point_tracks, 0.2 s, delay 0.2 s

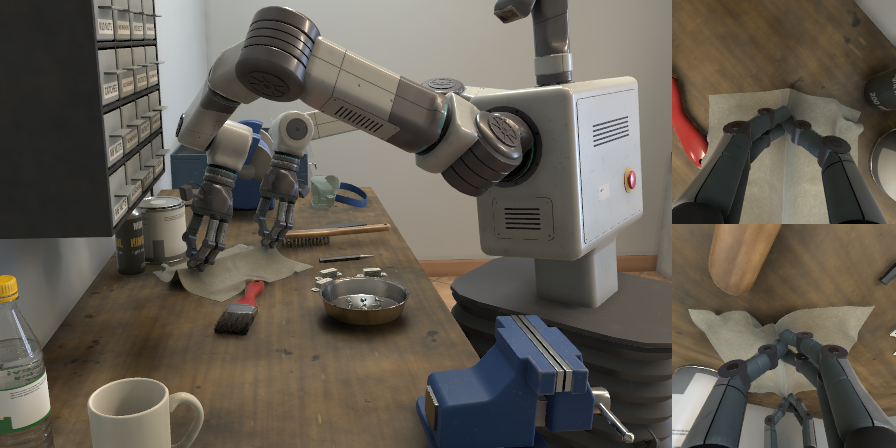R -143 32 1398, -22 97 0, 77 18 -61, 0, tips 0 -4 145, 12 4 148, -12 2 146. L -263 69 1256, -27 96 -5, -77 -18 62, 0, tips 0 6 147, 12 -1 147, -12 -6 148. Camera 453, 1 -96 -27
0: (279.6, 182.3, 1.397)
1: (263.5, 237.3, 1.404)
2: (270.2, 239.1, 1.391)
3: (0.000, -0.004, 0.145)
4: (0.012, 0.004, 0.148)
5: (-0.012, 0.002, 0.146)
10: (212.9, 198.4, 1.262)
11: (191.9, 258.6, 1.262)
12: (198.7, 260.8, 1.250)
13: (0.000, 0.006, 0.147)
14: (0.012, -0.001, 0.147)
15: (-0.012, -0.006, 0.148)

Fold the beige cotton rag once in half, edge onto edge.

0: (279.6, 182.7, 1.398)
1: (259.0, 236.4, 1.413)
2: (274.8, 240.7, 1.384)
3: (0.000, -0.026, 0.145)
4: (0.012, 0.024, 0.146)
5: (-0.012, 0.023, 0.146)
10: (213.0, 199.5, 1.263)
11: (187.6, 258.2, 1.271)
12: (203.4, 263.4, 1.242)
13: (0.000, 0.026, 0.145)
14: (0.012, -0.021, 0.146)
15: (-0.012, -0.024, 0.147)
